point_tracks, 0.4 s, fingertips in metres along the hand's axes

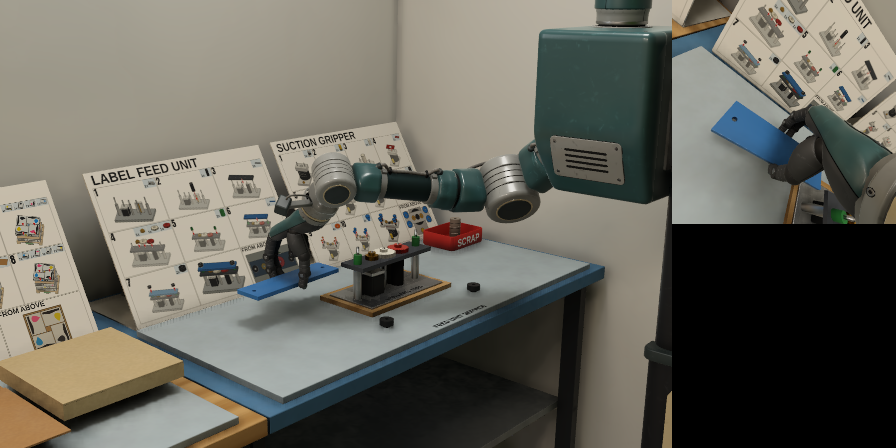R -84 96 1624, 3 96 29, -72 -19 67, 51, tips 15 13 125, 24 79 126, 6 79 125, -10 42 56, -22 42 51. Base. Camera 597, 0 -97 -26
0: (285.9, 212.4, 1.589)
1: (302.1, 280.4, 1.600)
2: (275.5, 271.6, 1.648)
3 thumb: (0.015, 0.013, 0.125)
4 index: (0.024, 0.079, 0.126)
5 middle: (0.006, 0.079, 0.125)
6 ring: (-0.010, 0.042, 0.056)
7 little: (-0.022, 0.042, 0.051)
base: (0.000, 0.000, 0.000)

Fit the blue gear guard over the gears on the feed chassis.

0: (314.1, 172.7, 1.611)
1: (326.7, 239.4, 1.626)
2: (305.3, 233.5, 1.664)
3 thumb: (0.016, 0.034, 0.121)
4 index: (0.023, 0.069, 0.124)
5 middle: (0.006, 0.067, 0.123)
6 ring: (-0.010, 0.042, 0.057)
7 little: (-0.021, 0.041, 0.052)
